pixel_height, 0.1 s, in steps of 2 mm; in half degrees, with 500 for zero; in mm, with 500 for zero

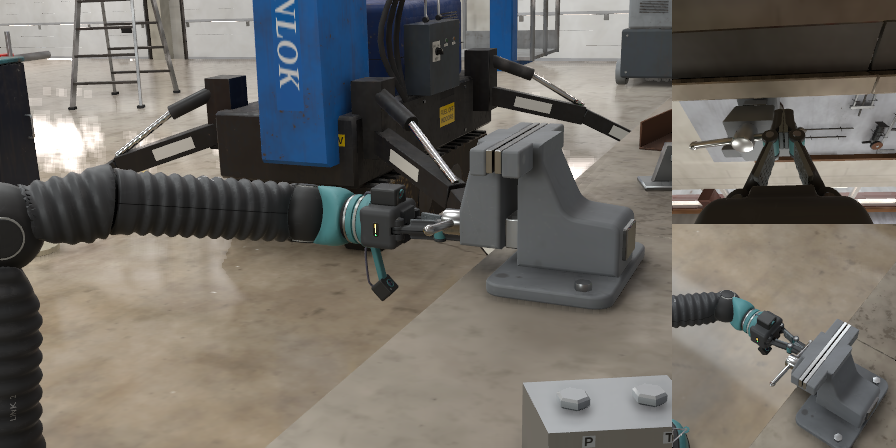R 148 308 1029, 87 0 -49, 49 0 87, 0. Camera 1198, -1 27 96, 100 5 0

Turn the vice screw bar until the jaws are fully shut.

R470220451500500500501
